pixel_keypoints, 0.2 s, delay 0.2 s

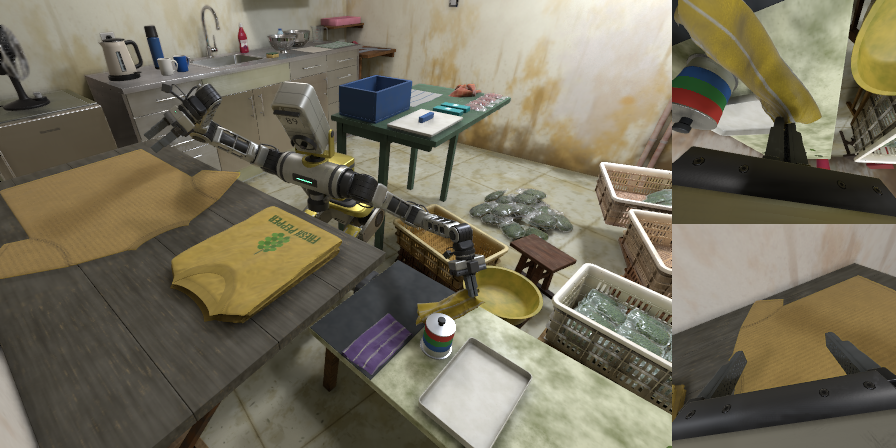R -537 -243 1018, -74 66 -12, -54 -47 69, 110. L 465 234 1179, 21 98 3, 96 -21 20, 4. Base. Camera 1003, -2 -83 -56

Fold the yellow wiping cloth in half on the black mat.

R350337500 L633554486644605484635608484
